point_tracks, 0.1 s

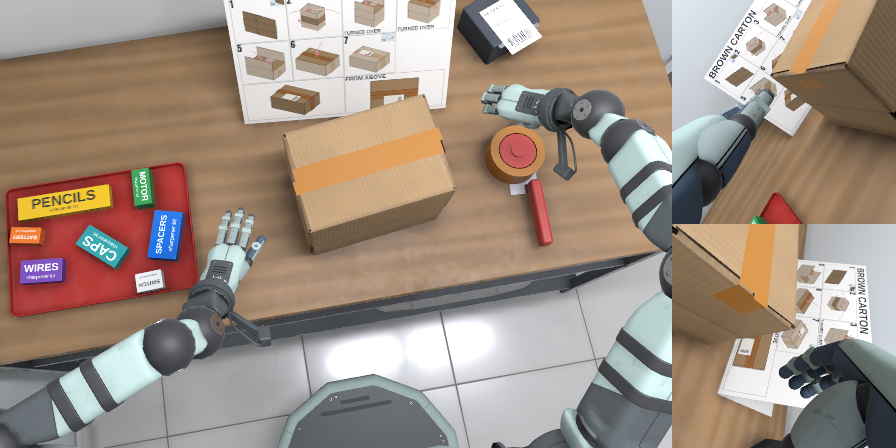R 295 -183 1072, 13 -3 99, -92 -37 11, 70, tips 12 -2 104, 17 80 105, 3 80 105, -10 81 102. L -156 71 1026, 1 12 99, -13 98 -11, 25, tips 47 -87 63, 22 -120 81, 4 -129 86, -15 -121 82. Base. Camera 1222, 1 -26 -97
0: (520.7, 104.3, 0.953)
1: (534.6, 124.6, 1.067)
2: (484.1, 105.9, 1.076)
3: (0.012, -0.002, 0.104)
4: (0.017, 0.080, 0.105)
5: (0.003, 0.080, 0.105)
6: (-0.010, 0.081, 0.102)
10: (225.0, 262.9, 0.907)
11: (236.6, 280.5, 1.024)
12: (240.7, 253.1, 1.029)
13: (0.047, -0.087, 0.063)
14: (0.022, -0.120, 0.081)
15: (0.004, -0.129, 0.086)
16: (-0.015, -0.121, 0.082)
base: (0.000, 0.000, 0.000)

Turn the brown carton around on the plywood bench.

0: (489.5, 85.0, 0.958)
1: (502.2, 118.2, 1.072)
2: (454.7, 94.4, 1.082)
3: (0.013, -0.002, 0.104)
6: (-0.010, 0.080, 0.102)
10: (266.6, 261.3, 0.902)
11: (273.5, 287.9, 1.014)
12: (275.6, 260.5, 1.024)
13: (0.046, -0.088, 0.063)
14: (0.022, -0.121, 0.081)
